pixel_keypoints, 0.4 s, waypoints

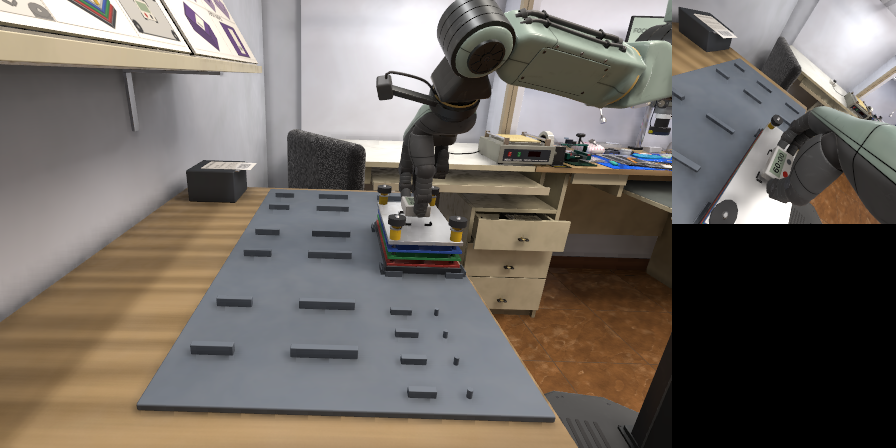R 132 -41 634, -3 93 36, 1 -36 93, 49, tips 20 21 149, 31 90 150, 8 90 150, -14 52 68. Base. Camera 281, 3 -93 -36

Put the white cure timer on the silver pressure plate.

R586360509581478521575463498t501513498i499494499m500494499r500500500 B500500500
